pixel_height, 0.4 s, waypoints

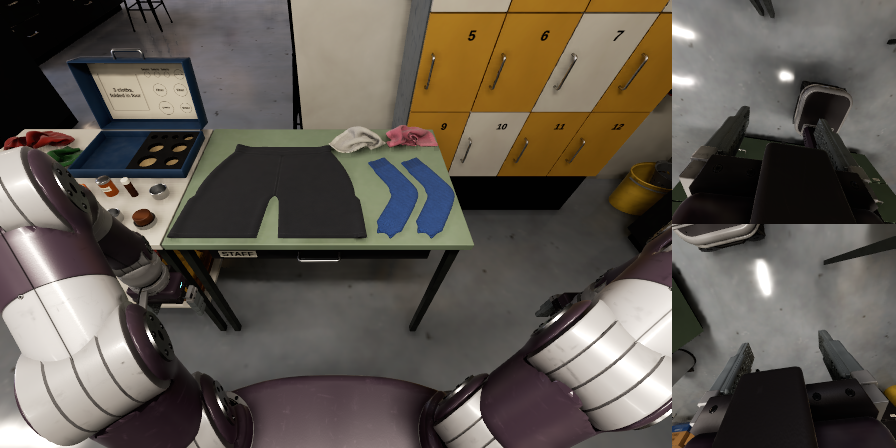R 504 701 251, 0 100 0, 0 0 100, 94. L -364 656 297, -1 100 1, 100 1 -1, 94. Base. Head 0 50. Camera 890, 0 77 64, 100 0 0

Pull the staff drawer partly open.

R552334189 L222281159528518512500 B500500500
